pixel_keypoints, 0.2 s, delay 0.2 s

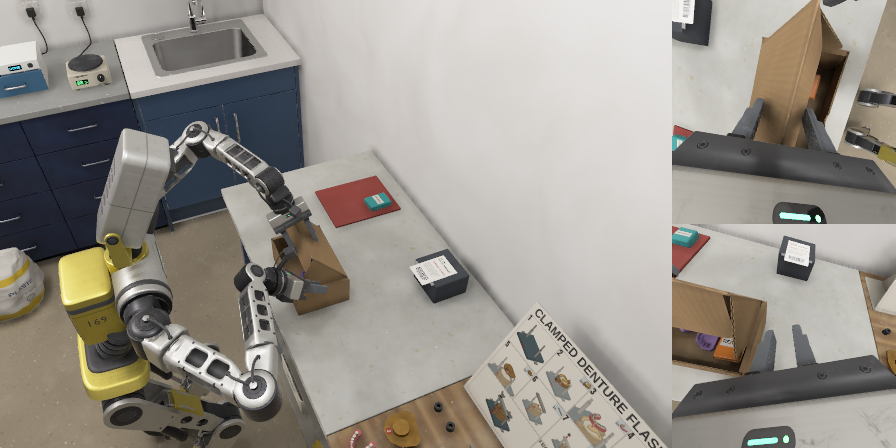R -45 164 1427, 75 17 63, 59 24 -77, 24. L -88 52 1536, 41 79 46, -87 49 -6, 55. Base. Camera 1242, -1 -73 -68

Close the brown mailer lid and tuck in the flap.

R469592510500591509512592509 L435497511454550514472528505
